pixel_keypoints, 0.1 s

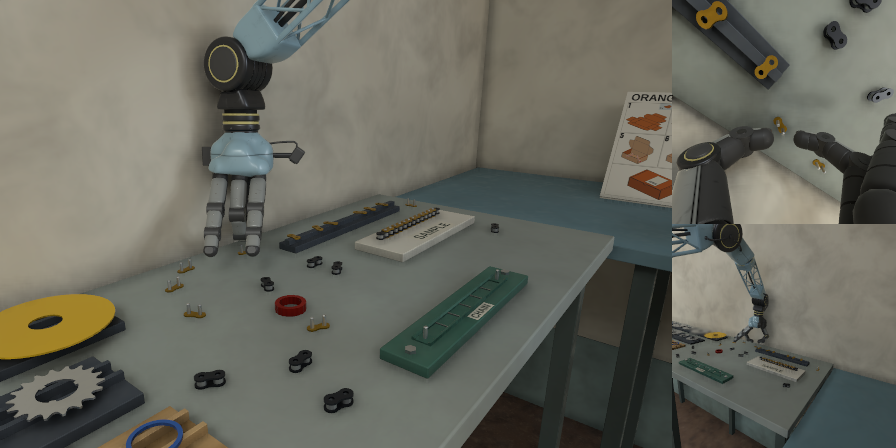R -154 20 833, 0 98 22, 2 22 -98, 23, tips 0 -25 158, 30 125 157, 0 22 160, -30 125 157. Camera 1159, 0 -95 -30

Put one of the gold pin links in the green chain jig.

R407415503411515506407526501t500500500i500501500m500500500r500501500
